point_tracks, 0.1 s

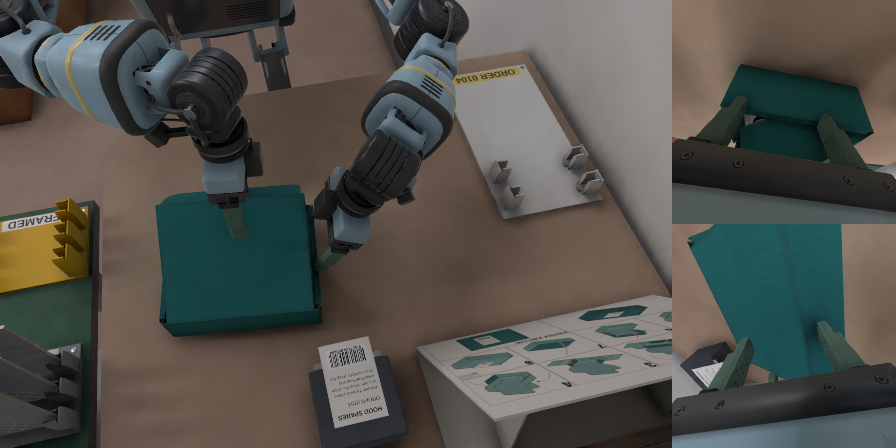R -141 -24 726, 1 61 79, -8 -79 61, 75. L -25 23 804, -42 48 77, 6 86 -51, 85. Base. Camera 799, 0 -50 -87
0: (222.8, 146.1, 0.631)
1: (237.5, 232.5, 0.697)
2: (239.8, 182.6, 0.755)
10: (353.2, 198.8, 0.712)
11: (321.3, 266.6, 0.778)
12: (318.3, 209.9, 0.831)
base: (0.000, 0.000, 0.000)

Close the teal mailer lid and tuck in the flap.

0: (216.4, 122.3, 0.628)
1: (232.0, 212.2, 0.691)
2: (235.0, 164.3, 0.751)
10: (353.0, 201.0, 0.716)
11: (321.8, 267.7, 0.783)
12: (318.6, 210.8, 0.835)
